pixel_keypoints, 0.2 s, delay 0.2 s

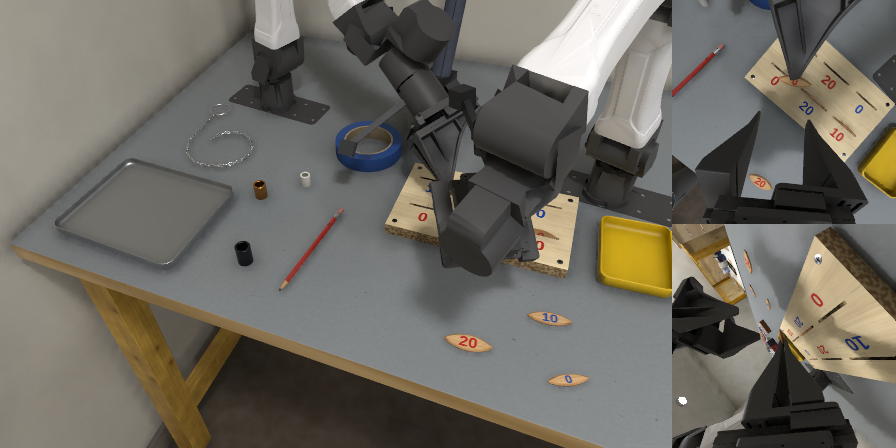R 149 -60 749, 52 84 -15, -2 18 98, 3. L 157 -26 686, -8 31 95, 99 -7 11, 59. Camera 568, -5 -71 -70

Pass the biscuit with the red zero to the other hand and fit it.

R560314467599432507599430501 L694440410676518418612517410
